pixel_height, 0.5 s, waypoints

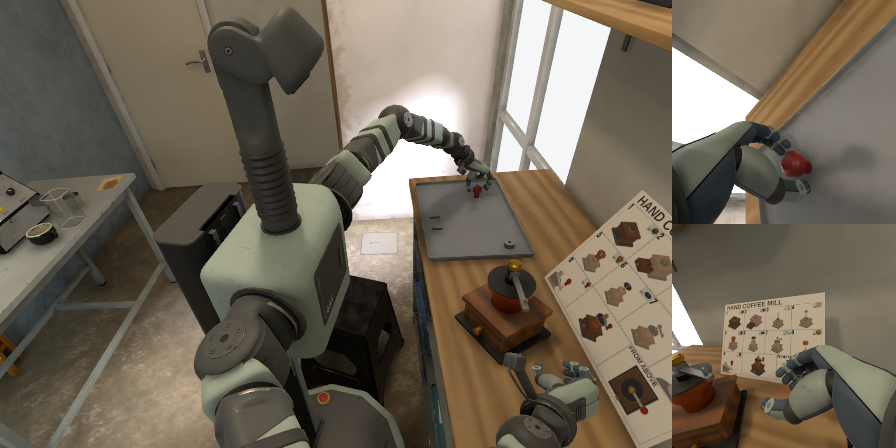R 282 590 338, 9 53 84, 100 -2 -10, 30, tips 12 18 104, 18 61 105, 3 61 105, -10 61 102. L 399 740 1096, -1 100 1, -99 -1 -11, 45, tips 12 -11 104, 20 -68 105, 5 -68 105, -9 -34 56. Base. Camera 780, -7 61 79, 99 12 0

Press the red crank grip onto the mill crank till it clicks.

R553367190500501501499t500501500i500501499m500500500r500501500 L476187039500501499485t500490500i500509500m500508500r500500499 B499500500
